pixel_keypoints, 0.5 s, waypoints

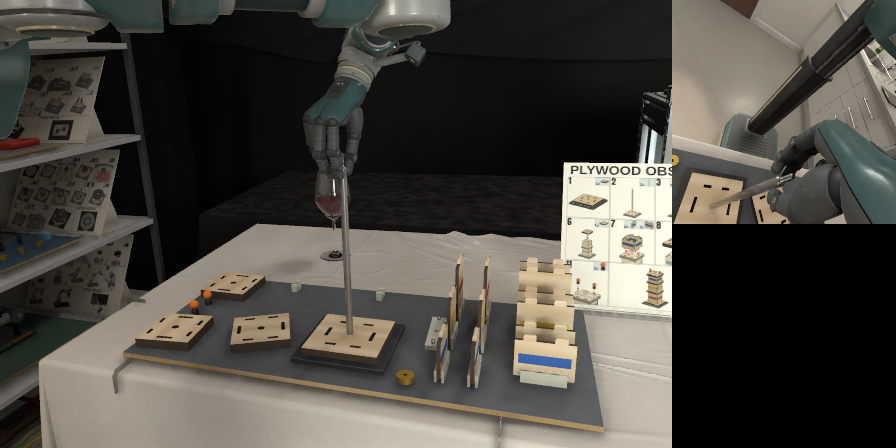R 9 -88 872, 5 95 30, -62 26 -74, 15, tips 15 32 124, 23 61 126, 6 62 125, -10 40 66, -22 39 60. Base. Camera 498, -5 -96 -29

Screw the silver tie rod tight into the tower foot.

R501301500505413506505420492t500500500i500500500m500500500r500500499l500500500 B500500500
